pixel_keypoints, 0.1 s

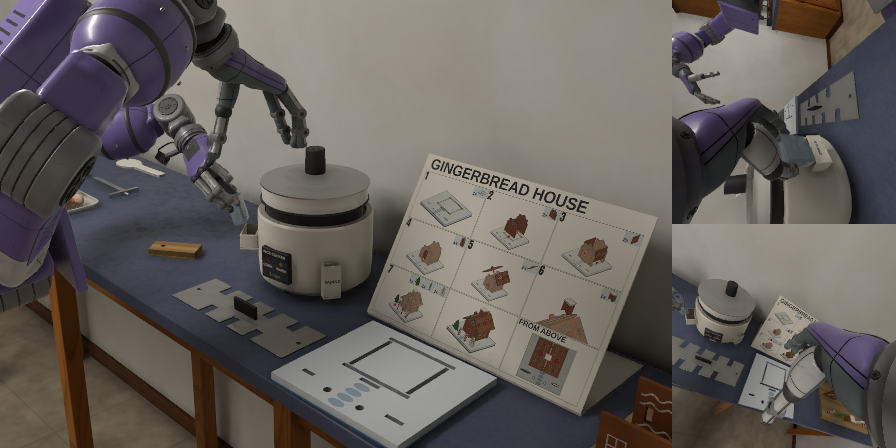R -111 -109 1089, -1 93 37, 81 -21 55, 96, tips 15 -12 123, 21 106 124, 4 106 125, -13 107 122. L -194 -46 1523, 73 67 13, 6 -25 97, 45, tips 15 -16 124, 23 -76 125, 6 -76 125, -10 -42 56. Base. Camera 678, 1 -93 -37

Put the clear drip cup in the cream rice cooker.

R415246500 L358399497408459490402468499t501483497i499509498m500508498r500501500 B500500500
